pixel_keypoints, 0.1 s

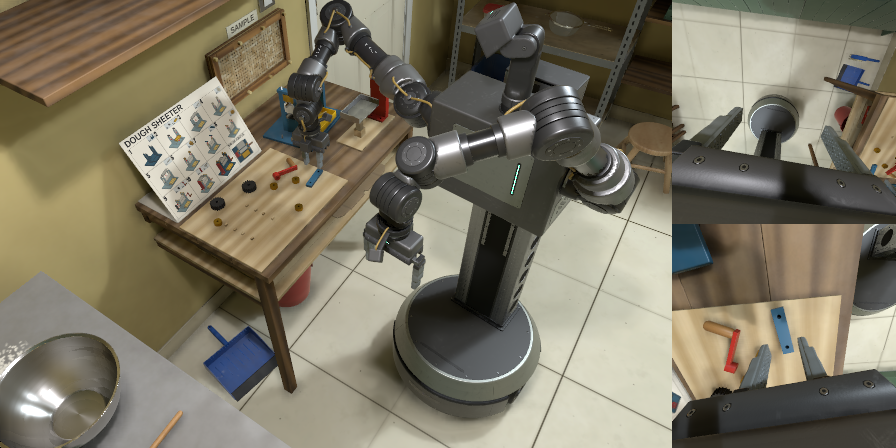R -75 -203 1737, 5 68 74, 90 30 -33, 38. L 119 93 1115, 5 68 73, -75 -46 48, 110. Base. Camera 1213, -5 -68 -73

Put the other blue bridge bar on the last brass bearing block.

R473367505469408504484413504 B500500500
